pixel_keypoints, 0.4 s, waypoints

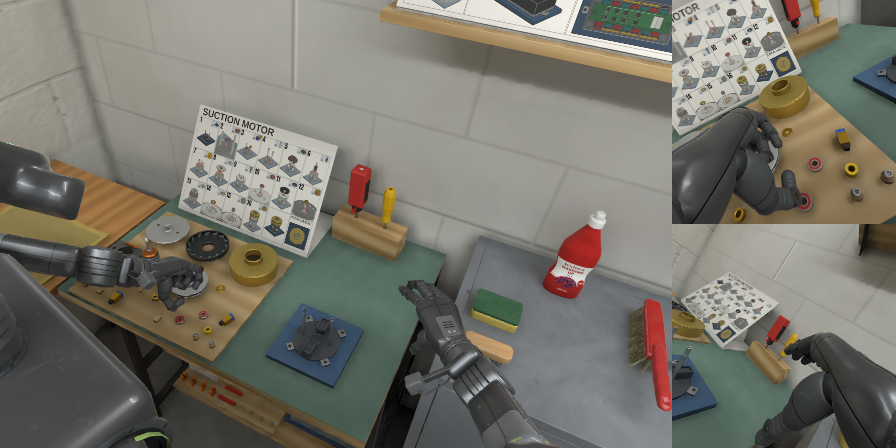R 144 184 911, -28 18 94, -12 -98 15, 96, tips 15 -12 123, 21 106 124, 4 106 125, -13 107 122, -28 104 102. L -325 163 1044, 26 76 60, -50 63 -59, 18, tips 17 -24 106, 17 -70 107, 6 -44 74, -10 -41 66, -22 -39 60. Base. Camera 868, 7 -76 -64

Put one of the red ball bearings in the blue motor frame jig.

R603640500577685500568595500t500500500r500500500 L353564495358633493373613500t500500500i500500500m500500500r500500500l500500500 B500500500
